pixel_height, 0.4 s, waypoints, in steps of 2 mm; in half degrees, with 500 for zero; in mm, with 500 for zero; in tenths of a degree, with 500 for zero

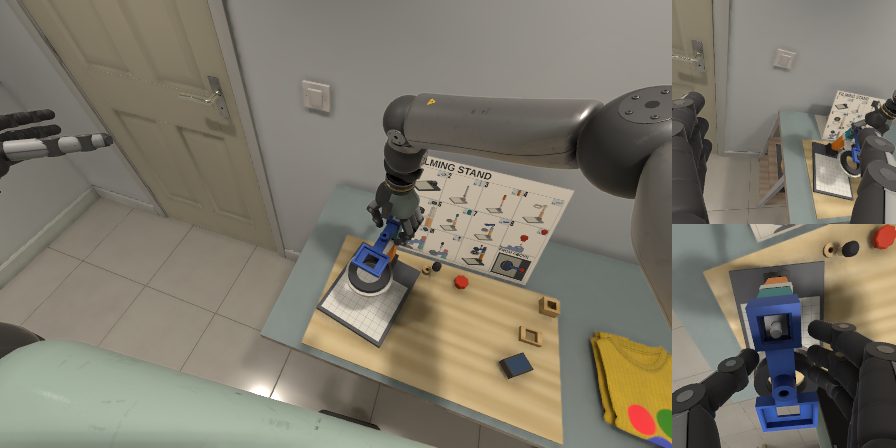R 132 612 441, 3 100 0, 83 -3 -56, 41, tips 0 -31 145, 23 29 147, 0 28 146, -23 28 147. L -385 297 380, 51 36 78, 86 -23 -45, 126, tips 0 76 145, 23 -74 147, 0 -74 147, -23 -74 147. Base. Camera 1632, 0 80 59, 100 0 0

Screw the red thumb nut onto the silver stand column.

R391225514500500500509t500497500i500503500m500504500r500504500 L070134668500500500500 B500500500
